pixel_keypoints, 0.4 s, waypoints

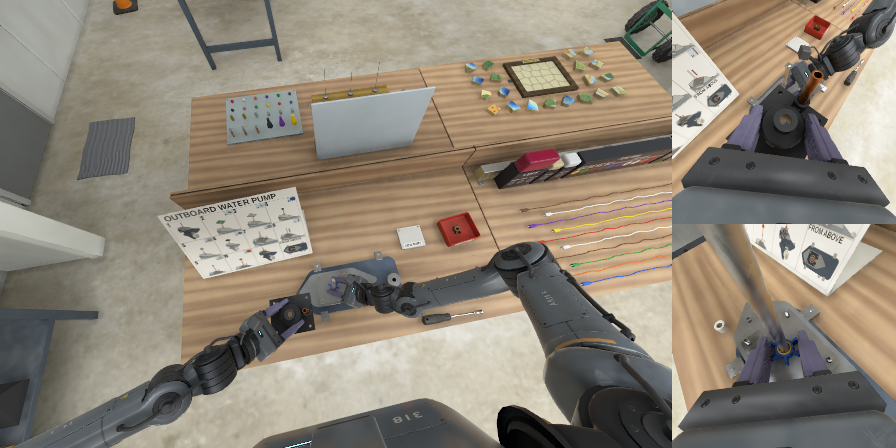R -8 220 863, -72 0 69, 33 -88 35, 39. L -121 242 650, 58 -23 78, 65 71 -27, 59. Base. Head -12 69. Camera 965, 0 -36 -93

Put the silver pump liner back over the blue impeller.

R524601498494605497501577501 L416674498462649501446617497 B500500500
